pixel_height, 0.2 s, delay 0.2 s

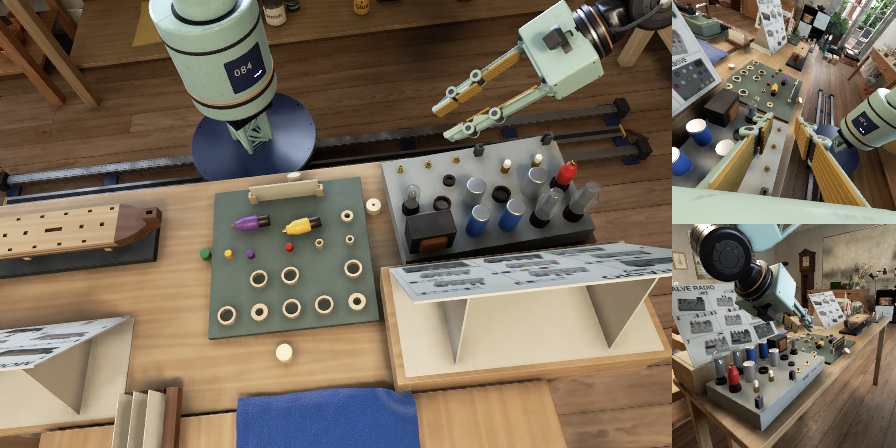R 169 666 572, -80 59 -14, -29 -18 94, 44. Base. Camera 880, -7 88 47, 100 8 0

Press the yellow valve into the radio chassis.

R424130220553514480501
